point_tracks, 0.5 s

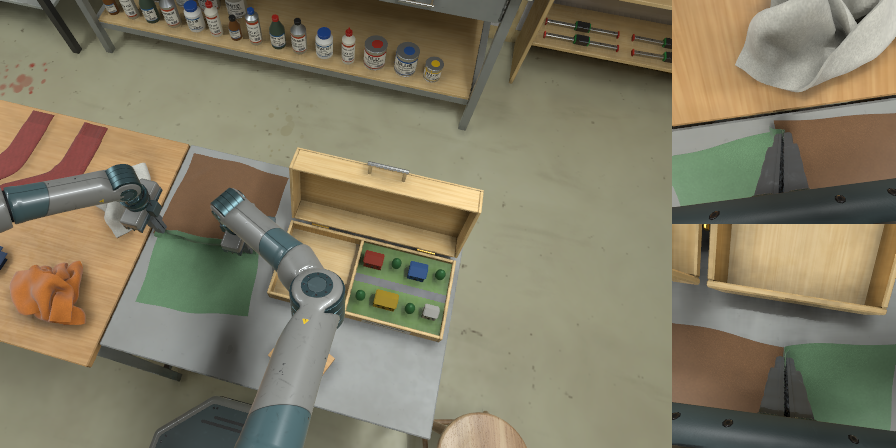R -243 66 1318, -1 40 91, -25 88 -39, 2. L -497 10 1342, 0 41 91, 26 -88 39, 2. Base. Camera 1265, 0 -40 -92
0: (240.0, 229.9, 1.208)
1: (249.0, 243.1, 1.322)
2: (246.4, 250.4, 1.313)
10: (143.7, 207.9, 1.232)
11: (160.9, 223.1, 1.346)
12: (157.8, 229.9, 1.338)
base: (0.000, 0.000, 0.000)

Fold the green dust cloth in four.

0: (240.4, 229.4, 1.210)
1: (250.1, 240.6, 1.327)
2: (246.0, 251.8, 1.313)
10: (144.3, 207.0, 1.234)
11: (162.4, 220.0, 1.351)
12: (157.4, 231.2, 1.337)
